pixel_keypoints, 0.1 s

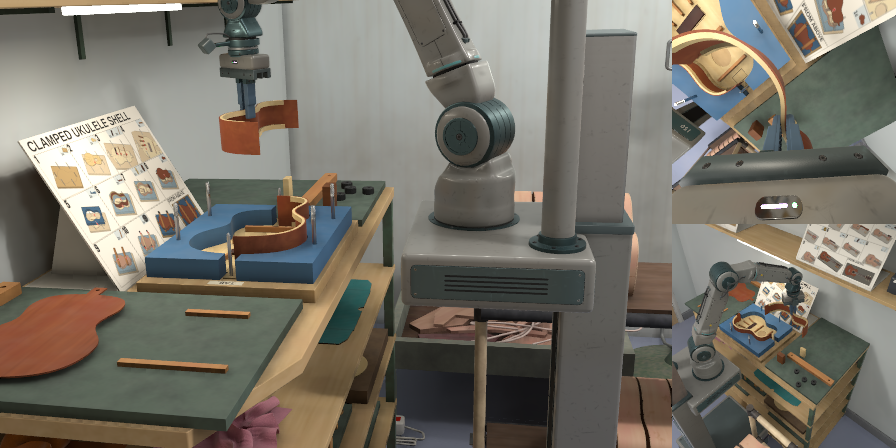R -186 -236 1595, 4 95 31, -72 -19 67, 6. Base. Camera 1346, -4 -96 -28

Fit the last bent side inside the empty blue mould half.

R400252472408341475402341472 B500500500
